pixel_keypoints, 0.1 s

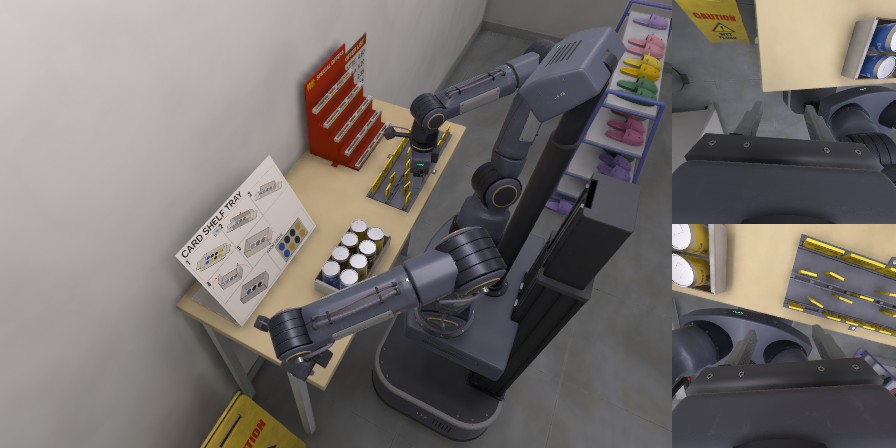R 220 -126 1210, 1 62 78, 15 -78 61, 80. L -38 275 918, 15 42 89, 51 -81 29, 60. Base. Camera 1851, -2 -62 -79

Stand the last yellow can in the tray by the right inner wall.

R585380501579449501581411501 L469679500 B500500500
